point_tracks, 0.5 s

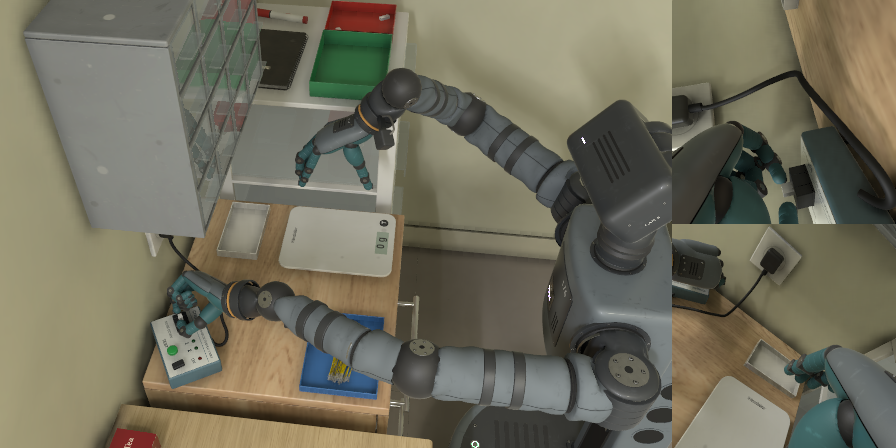R -1 -76 1232, 0 70 71, -99 -9 9, 96, tips 15 -12 123, 21 106 124, 4 106 125, -13 107 122, -28 104 102. L -282 163 1197, -80 57 19, 37 72 -59, 9, tips 17 -27 107, 19 -60 108, 7 -44 66, -10 -42 59, -22 -41 54. Camera 1023, 0 -70 -71
0: (334.0, 126.1, 1.147)
1: (366.7, 183.1, 1.227)
2: (301.9, 177.7, 1.238)
3: (0.015, -0.012, 0.123)
4: (0.021, 0.106, 0.124)
5: (0.004, 0.106, 0.125)
6: (-0.013, 0.107, 0.122)
7: (-0.028, 0.104, 0.102)
10: (225.2, 278.9, 1.175)
11: (173.4, 324.2, 1.188)
12: (169.5, 310.6, 1.206)
13: (0.017, -0.027, 0.107)
14: (0.019, -0.060, 0.108)
15: (0.007, -0.044, 0.066)
16: (-0.010, -0.042, 0.059)
17: (-0.022, -0.041, 0.054)

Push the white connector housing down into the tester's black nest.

0: (334.1, 126.1, 1.147)
1: (366.8, 183.1, 1.227)
2: (301.9, 177.6, 1.238)
10: (226.8, 279.1, 1.161)
11: (174.2, 324.3, 1.176)
12: (170.5, 311.6, 1.192)
13: (0.017, -0.030, 0.107)
14: (0.018, -0.062, 0.108)
15: (0.006, -0.044, 0.074)
16: (-0.010, -0.041, 0.064)
17: (-0.021, -0.039, 0.058)
